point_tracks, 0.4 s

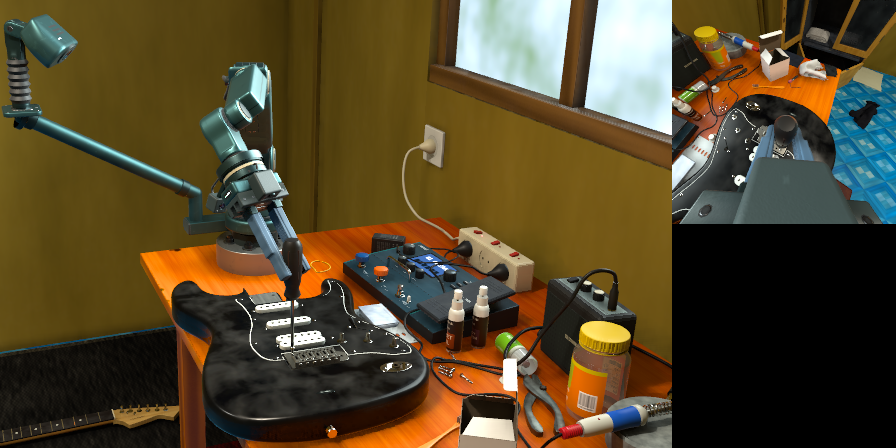R -60 60 1178, 46 86 -23, -73 22 -65, 23. Camera 1359, 3 -94 -34
0: (253.0, 192.5, 1.205)
1: (303.0, 263.0, 1.191)
2: (279.1, 270.8, 1.164)

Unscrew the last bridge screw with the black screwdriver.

0: (248.0, 194.1, 1.195)
1: (297.4, 265.0, 1.185)
2: (287.9, 269.2, 1.170)
